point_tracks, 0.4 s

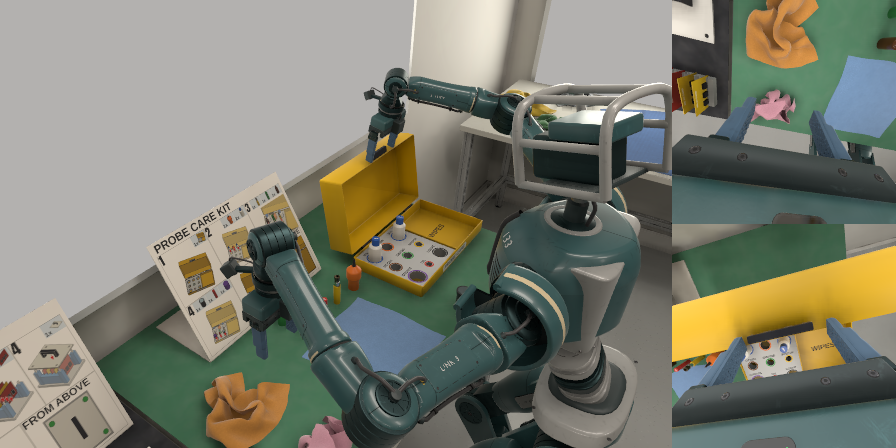R 127 -210 1527, -14 74 66, 59 -47 65, 103. L -105 203 962, -2 83 56, 59 -44 68, 69. Base. Camera 1753, 0 -83 -56
0: (388.5, 111.8, 1.448)
1: (367.8, 157.4, 1.486)
2: (391.3, 140.9, 1.567)
10: (273.0, 285.6, 0.895)
11: (292.4, 322.7, 0.992)
12: (259.2, 352.2, 0.932)
base: (0.000, 0.000, 0.000)

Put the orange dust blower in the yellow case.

0: (390.1, 108.7, 1.436)
1: (369.4, 154.9, 1.473)
2: (392.4, 138.5, 1.555)
